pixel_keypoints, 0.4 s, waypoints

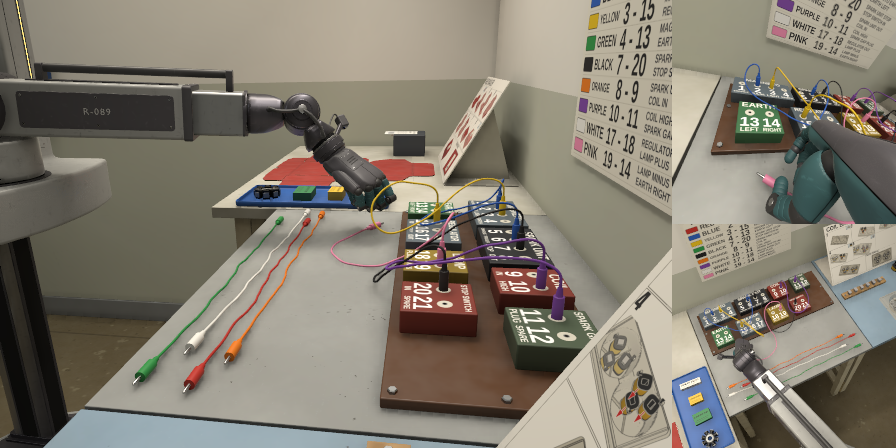R 73 -26 989, 23 81 53, 75 20 -63, 6, tips 17 30 104, 18 66 105, 6 36 86, -9 32 79, -18 33 70. Base. Camera 314, -2 -95 -30

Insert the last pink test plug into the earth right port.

R519412498529485506541491501t500500500i500500500m500500500r500500500l501500500 B500500500
